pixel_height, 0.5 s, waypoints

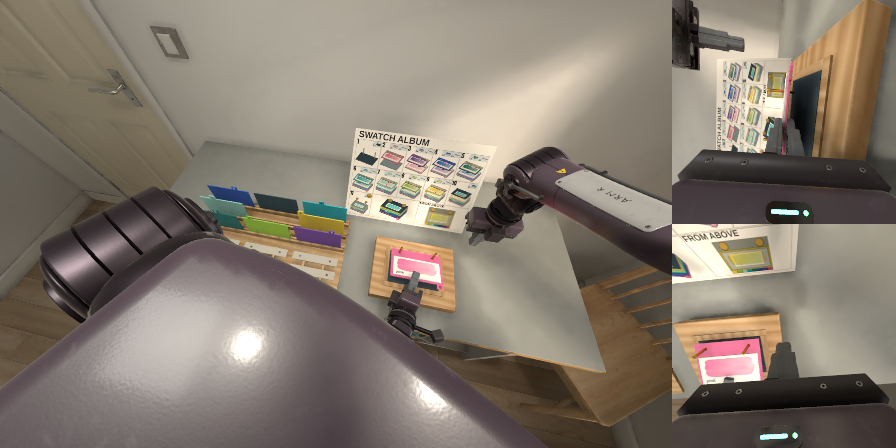R 383 600 316, 1 100 1, 98 0 -21, 0. L 225 676 237, 44 23 87, -5 97 -23, 5. Base. Head 39 58. Camera 753, 0 85 53, 100 0 0

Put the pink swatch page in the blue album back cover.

R473240153500500500500 L413278066500500500515 B500500500
